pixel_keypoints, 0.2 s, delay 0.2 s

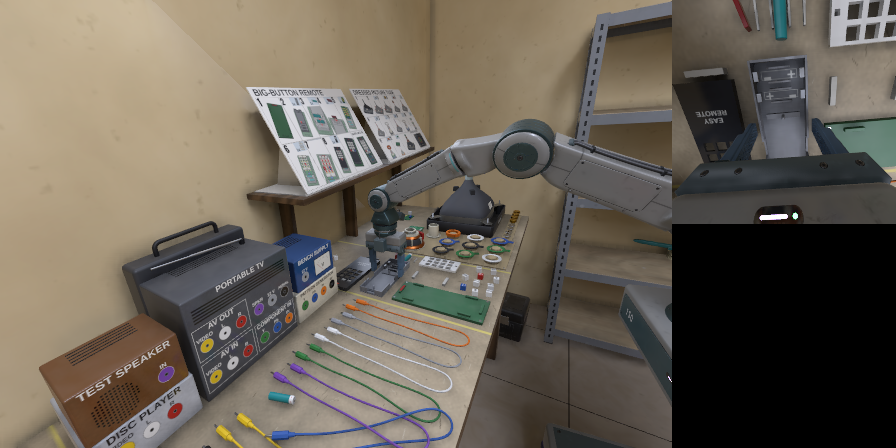R 155 138 924, 10 94 33, 81 12 -57, 78. Base. Camera 479, -9 -94 -33

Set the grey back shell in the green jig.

R548515503
